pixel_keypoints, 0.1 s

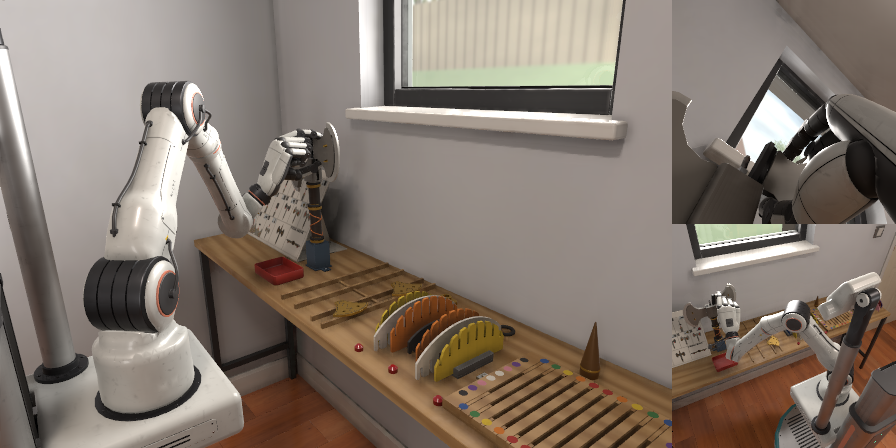R -49 -201 1350, 89 -22 39, -8 -93 -36, 30, tips 23 33 176, 21 105 178, 9 64 89, -14 61 79, -31 59 73. Base. Camera 555, -4 -96 -29

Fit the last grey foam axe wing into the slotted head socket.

R441398499482396497481378501t499529492i505463489m500500500r499500500l501500500 B500500500
